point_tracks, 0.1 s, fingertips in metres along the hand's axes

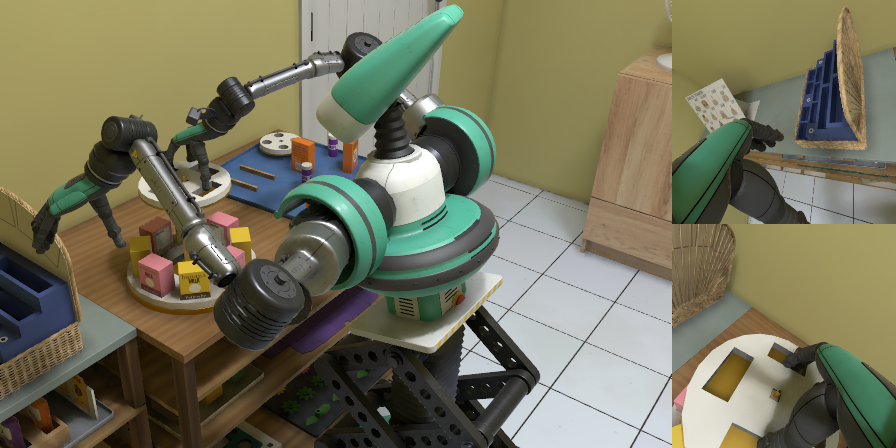R -313 -96 1596, -11 92 39, -84 -29 45, 85, tips 14 -3 125, 23 98 126, 6 98 125, -10 43 55, -22 42 51. L -410 27 1229, -1 86 51, 100 2 -1, 96, tips 15 12 123, 21 -106 124, 4 -106 125, -13 -107 122, -28 -104 102. Base. Camera 1753, 2 -86 -52
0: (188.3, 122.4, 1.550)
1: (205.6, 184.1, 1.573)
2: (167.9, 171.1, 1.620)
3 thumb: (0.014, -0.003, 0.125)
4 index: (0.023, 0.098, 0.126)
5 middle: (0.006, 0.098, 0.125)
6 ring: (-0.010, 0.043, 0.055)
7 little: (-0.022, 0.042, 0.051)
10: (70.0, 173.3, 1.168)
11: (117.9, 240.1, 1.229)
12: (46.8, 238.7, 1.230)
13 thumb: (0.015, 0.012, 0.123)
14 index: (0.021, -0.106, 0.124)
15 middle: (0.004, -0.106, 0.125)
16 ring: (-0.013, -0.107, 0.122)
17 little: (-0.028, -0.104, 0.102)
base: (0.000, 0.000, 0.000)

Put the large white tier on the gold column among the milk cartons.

0: (189.6, 136.3, 1.566)
1: (204.1, 196.2, 1.592)
2: (172.0, 184.9, 1.633)
3 thumb: (0.015, 0.027, 0.125)
4 index: (0.022, 0.080, 0.128)
5 middle: (0.006, 0.084, 0.125)
6 ring: (-0.010, 0.043, 0.056)
7 little: (-0.022, 0.042, 0.050)
10: (70.0, 173.3, 1.168)
11: (118.0, 240.1, 1.229)
12: (46.9, 238.7, 1.230)
